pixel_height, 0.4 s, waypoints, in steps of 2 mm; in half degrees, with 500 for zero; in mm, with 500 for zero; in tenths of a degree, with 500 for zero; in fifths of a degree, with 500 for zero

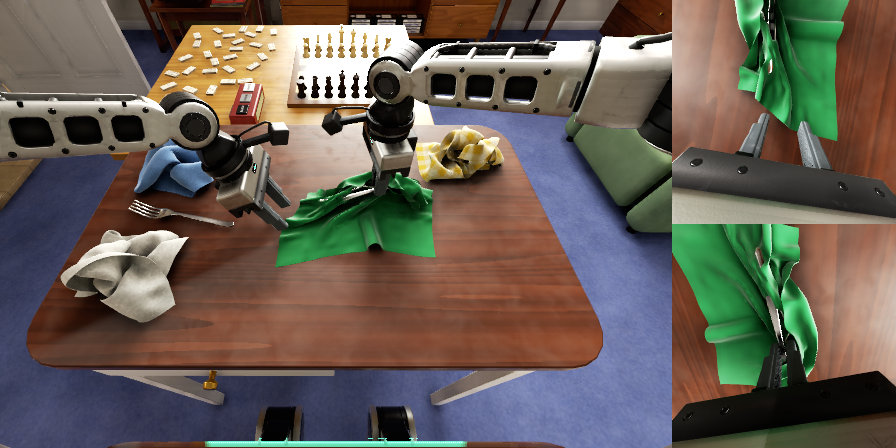R 78 414 383, 0 100 0, -19 0 98, 9. L -96 426 329, 43 90 0, 0 0 -100, 40. Base. Head 0 54. Camera 1260, 0 81 58, 100 0 0

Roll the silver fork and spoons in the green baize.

R378184423500500500491 L260195437500500500500 B500500500 E501501
